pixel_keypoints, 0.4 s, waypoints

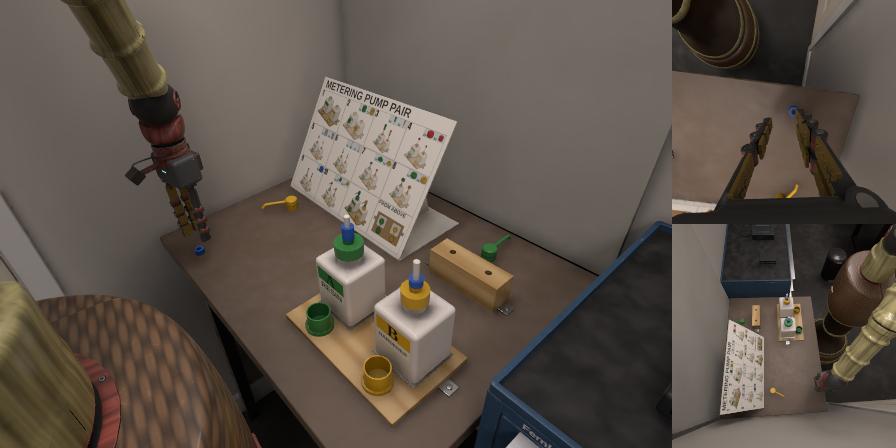R -299 9 927, 8 81 58, -74 -34 58, 39. Base. Camera 610, -8 -80 -59

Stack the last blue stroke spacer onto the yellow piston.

R342444524366520524351505523 B500500500
